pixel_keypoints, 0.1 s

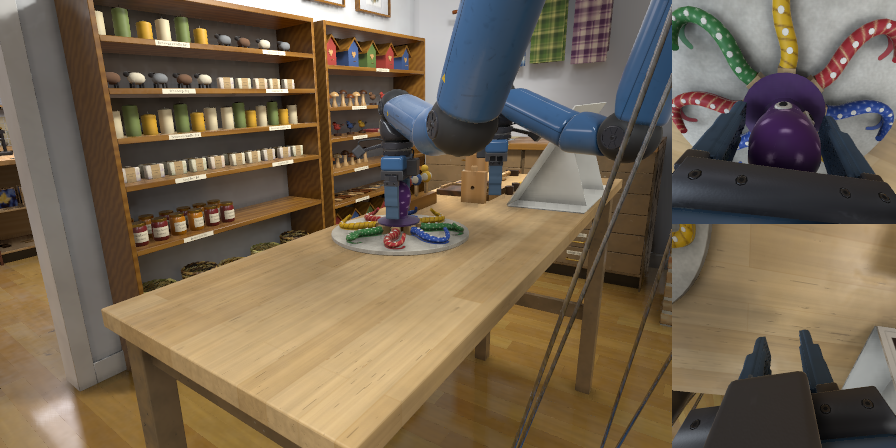R 396 -88 1088, 5 97 25, 34 -25 91, 34. L 141 -34 991, 5 97 25, 40 -25 88, 79. Base. Camera 285, -5 -97 -25

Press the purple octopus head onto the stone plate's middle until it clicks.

R659373500 L560374491566449492554462491 B500500500
